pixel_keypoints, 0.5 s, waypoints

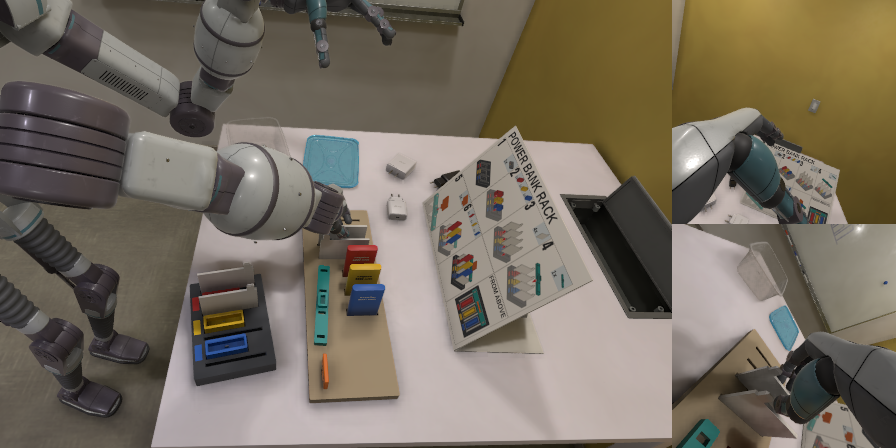R 18 5 1056, 38 54 75, -10 -78 62, 17, tips 21 39 153, 33 77 155, 9 77 154. L 38 -342 830, 46 89 -2, -87 45 -22, 119, tips 21 14 152, 30 -130 154, 6 -130 154. Base. Camera 876, 10 -67 -74

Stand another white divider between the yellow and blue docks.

R486461505506514502504493506t500500500i500500500 L490153501 B500500500
